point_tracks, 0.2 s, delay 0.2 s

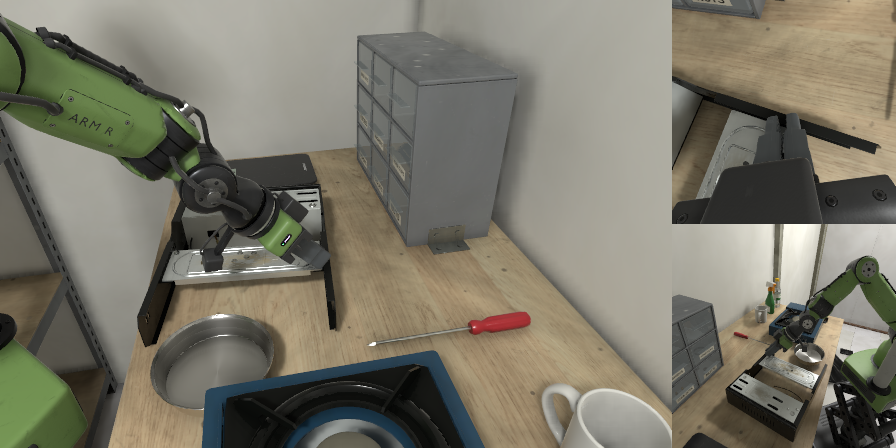R -29 47 668, 56 45 70, 54 44 -72, 7. Camera 1335, -2 -84 -54
0: (262.2, 217.9, 0.584)
1: (311.3, 250.0, 0.678)
2: (320.5, 258.8, 0.658)

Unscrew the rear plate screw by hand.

0: (263.8, 219.1, 0.580)
1: (312.1, 251.1, 0.674)
2: (319.6, 257.3, 0.661)
